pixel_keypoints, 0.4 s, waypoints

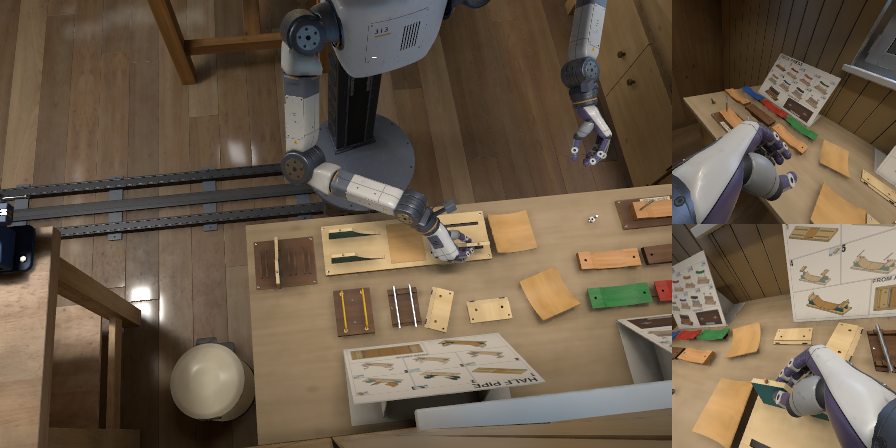R 359 56 1532, 75 -1 66, 14 98 -14, 4, tips 15 38 125, 21 57 125, 5 56 125, -13 54 122, -27 53 109. L 648 -172 1487, -36 87 33, -89 -43 15, 18, tips 15 -30 124, 21 -64 125, 4 -63 125, -12 -64 121, -27 -66 109. Base. Camera 1528, 1 -35 -94

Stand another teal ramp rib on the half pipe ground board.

R603537505629531504631538505t499520492i499487495m500497499r500497499l500500501 L766338500737398500748405500t500500500i500500500m500499500r500500500l500501501 B500500500
